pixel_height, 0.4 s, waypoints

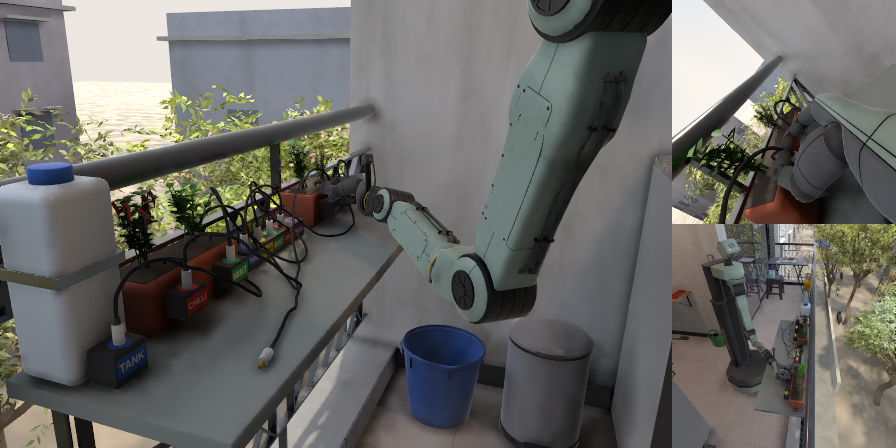R -24 280 1265, -87 11 48, 49 0 87, 0, tips 24 46 128, 26 64 129, 9 54 77, -13 52 68. Base. Camera 371, 0 28 96, 100 0 0

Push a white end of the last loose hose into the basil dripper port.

R325184093501500501510t499489500i498514501m499499510r500496511 B500500500
